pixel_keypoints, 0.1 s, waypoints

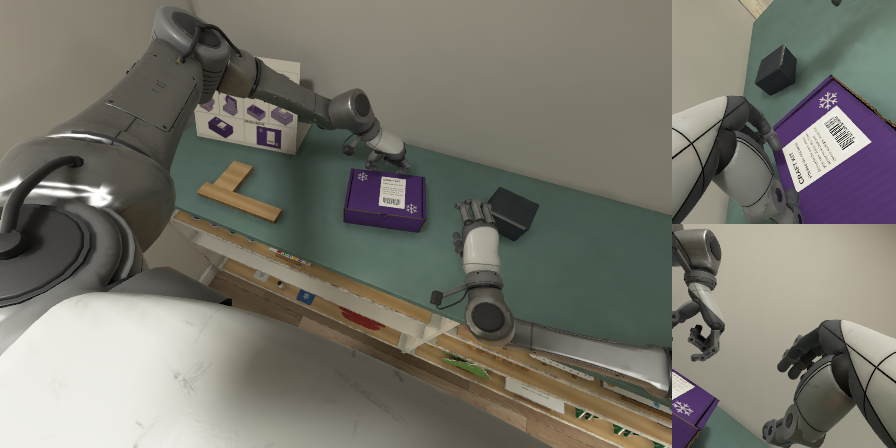R 291 -4 616, 12 -39 91, 3 -92 -40, 59, tips 12 13 134, 25 88 135, 7 88 135, -11 90 131. L 149 -156 778, 5 42 91, -99 -13 11, 31, tips 14 -18 123, 16 -84 124, 7 -47 80, -11 -44 72. Base. Head 24 57. Camera 698, 0 -54 -84

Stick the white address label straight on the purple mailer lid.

R638530502616519504624470499t500500500i500499500m500499500r500499500 L524373467515416471530418472t500499500i500500500m500500500r500500499 B500500500 E498500
